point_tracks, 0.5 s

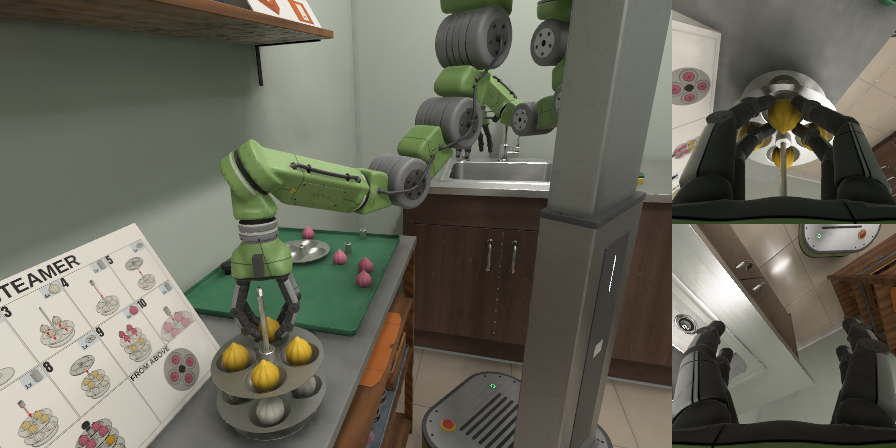R 506 -264 1494, 5 94 33, -78 25 -58, 126, tips 18 -74 147, 18 74 147, -18 74 147, -18 -74 147. L -108 167 665, 6 97 24, 100 -8 4, 17, tips 18 15 147, 18 -17 146, -18 -17 147, -18 17 147. Base. Camera 490, -5 -94 -33
0: (475.5, 116.9, 1.454)
1: (484.8, 147.8, 1.536)
2: (461.6, 153.7, 1.451)
3: (0.018, -0.074, 0.147)
4: (0.018, 0.074, 0.147)
5: (-0.018, 0.074, 0.147)
6: (-0.018, -0.074, 0.147)
10: (260.6, 255.5, 0.637)
11: (279.8, 324.7, 0.666)
12: (257.1, 326.6, 0.664)
13: (0.018, 0.015, 0.147)
14: (0.018, -0.017, 0.146)
15: (-0.018, -0.017, 0.147)
16: (-0.018, 0.017, 0.147)
base: (0.000, 0.000, 0.000)

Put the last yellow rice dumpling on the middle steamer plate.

0: (475.5, 117.0, 1.454)
1: (484.8, 147.9, 1.537)
2: (461.6, 153.7, 1.452)
10: (261.3, 256.2, 0.637)
11: (280.3, 325.5, 0.666)
12: (257.2, 327.3, 0.664)
13: (0.019, 0.017, 0.147)
14: (0.018, -0.018, 0.146)
15: (-0.018, -0.018, 0.147)
16: (-0.018, 0.018, 0.147)
